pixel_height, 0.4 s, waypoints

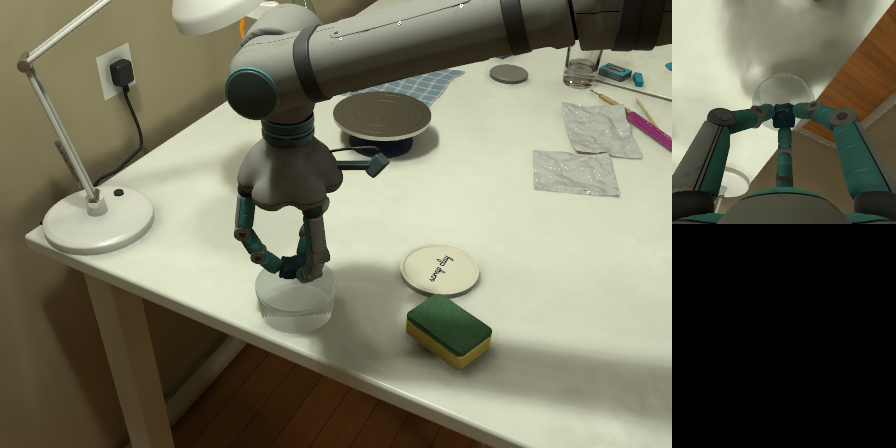R -54 571 700, 0 100 0, -48 0 -87, 31, tips 0 -25 179, 23 12 179, -21 14 180. Camera 660, 0 59 81, 100 0 0

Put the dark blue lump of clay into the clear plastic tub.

R295277055500500500485t500509496i489494494m512492493
